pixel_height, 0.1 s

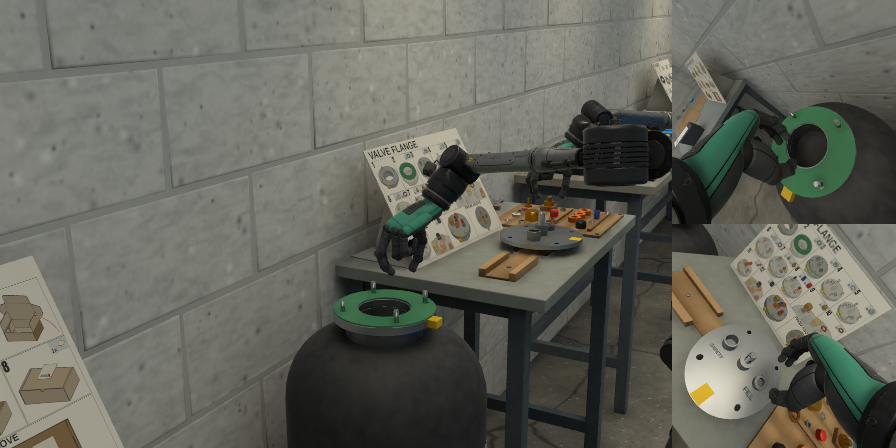R 524 450 1940, 0 100 0, -98 0 19, 43, tips 15 18 124, 24 76 126, 7 77 125, -10 40 66, -21 39 60. L 114 471 1440, -3 100 0, 96 3 28, 31, tips 16 -26 123, 23 -72 125, 6 -72 124, -10 -40 65, -21 -39 58. Base. Camera 567, -1 26 97, 100 3 0

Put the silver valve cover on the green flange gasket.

R549192117500500500501t500500500i500500500m500500500r500500500l500500500 L427257103499524499513t500509501i500495500m500496501r500500502l500500502
